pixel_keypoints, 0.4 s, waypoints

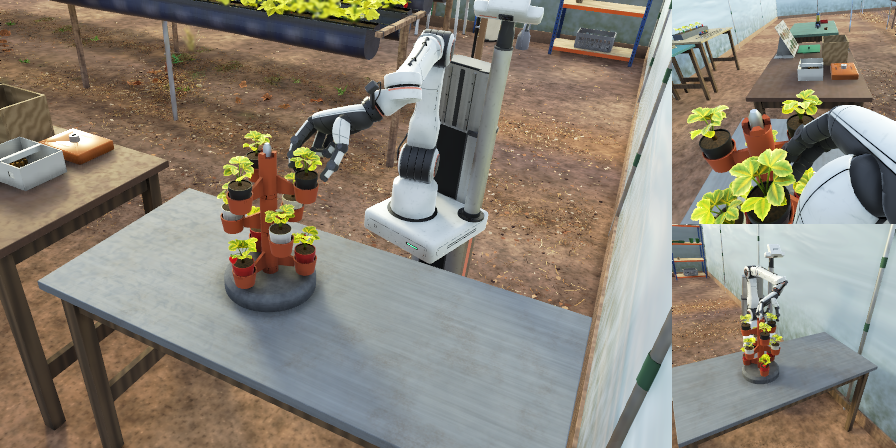R -62 -137 1368, -40 92 -4, -82 -34 46, 67, tips 21 22 177, 34 111 178, 9 111 178, -14 57 93, -30 55 85. Base. Camera 967, 4 -85 -53

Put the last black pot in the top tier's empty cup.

R514315513508389512479371520t500494500i500506500m500506500r500500500l500500500 B500500500
